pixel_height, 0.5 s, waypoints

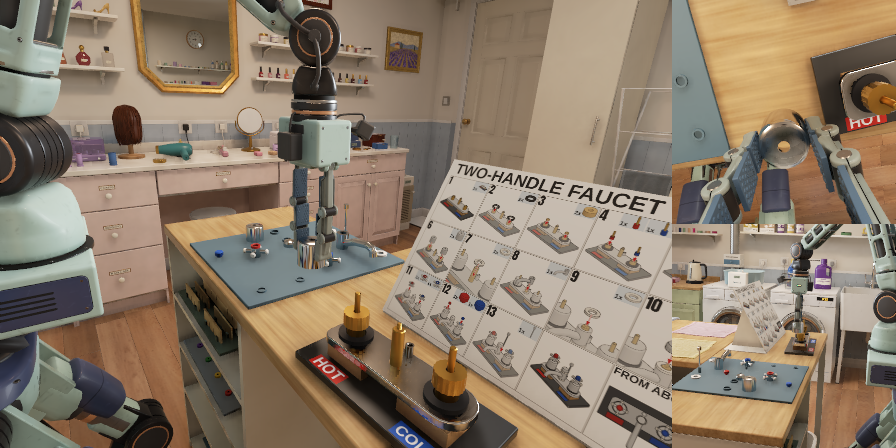R -30 210 552, 0 100 1, 64 1 -77, 43. Base. Camera 362, 1 31 95, 100 -3 0

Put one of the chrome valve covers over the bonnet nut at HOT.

R357262154499500499491 B500500500
